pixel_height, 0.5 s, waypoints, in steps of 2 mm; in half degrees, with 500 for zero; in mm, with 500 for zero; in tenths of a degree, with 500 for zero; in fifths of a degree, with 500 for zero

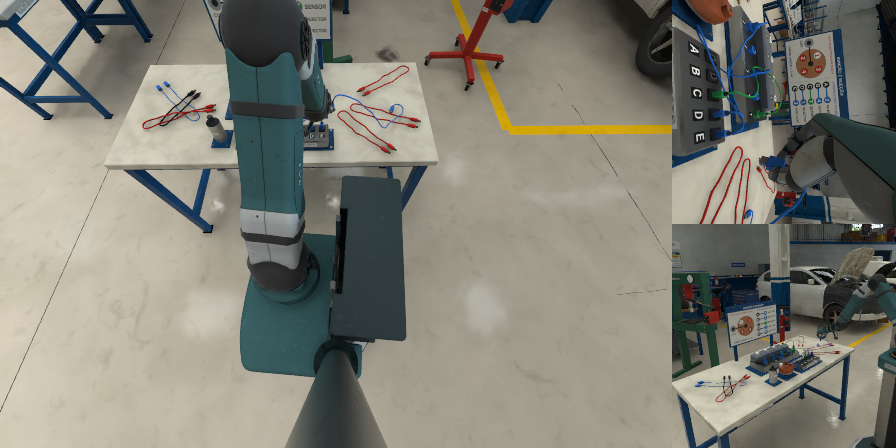R -19 594 719, 49 76 42, -47 -18 86, 4, tips 15 34 124, 16 62 125, 7 45 63. Base. Head -86 66. Camera 1602, 0 91 41, 100 0 0

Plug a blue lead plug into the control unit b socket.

R330105504500500500496t500511497i502489496m500500500 B658487402
